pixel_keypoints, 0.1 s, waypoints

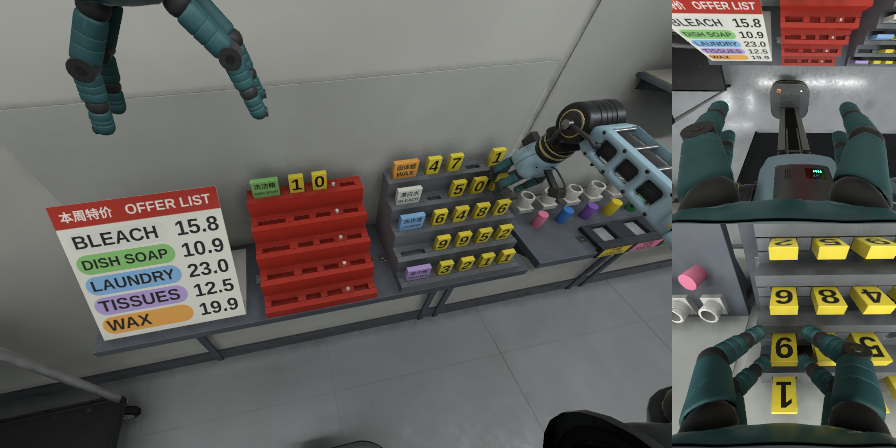R 398 -97 692, -7 32 94, -98 15 -13, 35, tips 19 -26 131, 19 26 131, -19 22 132, -19 -21 132. L -141 -113 274, 0 66 75, 98 -15 13, 112, tips 19 66 131, 19 -66 131, -19 -66 131, -19 66 131. Base. Head -11 49. Camera 1451, 0 -66 -75

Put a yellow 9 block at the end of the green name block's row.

R707389487681429490657434489t500500500i500500500m500487496r500514496 L272094499419308500271328500 B500500500 E500499
